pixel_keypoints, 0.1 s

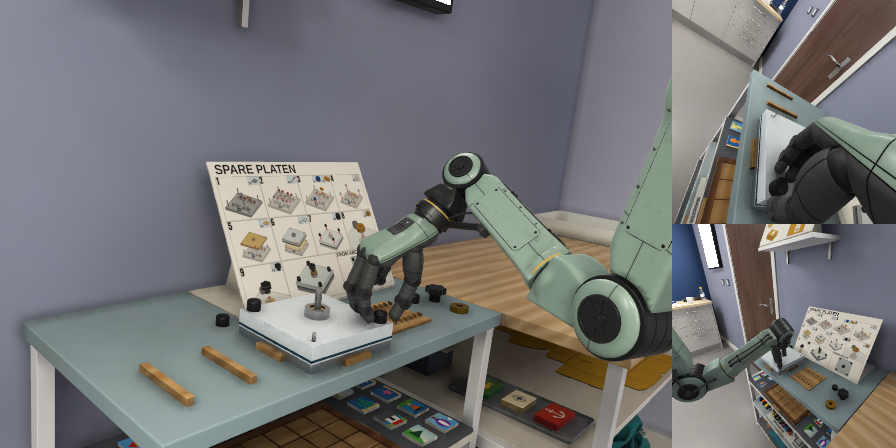R 75 143 943, -15 96 24, -94 -6 -34, 30, tips 20 31 148, 30 81 150, 8 80 150, -13 48 79. Base. Camera 377, 9 -98 -19

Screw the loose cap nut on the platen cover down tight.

R557524500556627500532628499t500503500i500496500m500495500r500500500 B500500500
